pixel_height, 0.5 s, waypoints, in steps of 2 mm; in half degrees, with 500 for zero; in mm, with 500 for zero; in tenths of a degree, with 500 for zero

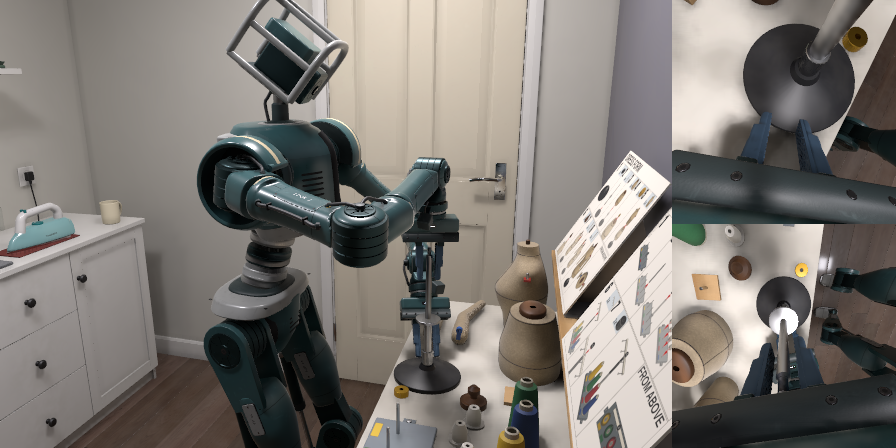R 181 400 1093, 0 100 0, -100 0 5, 24. L 193 614 1161, -1 85 -53, -100 -1 0, 30. Base. Camera 1437, -1 26 97, 100 2 0

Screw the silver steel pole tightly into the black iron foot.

R428272519500365501500 L427351410500500500499 B500500500
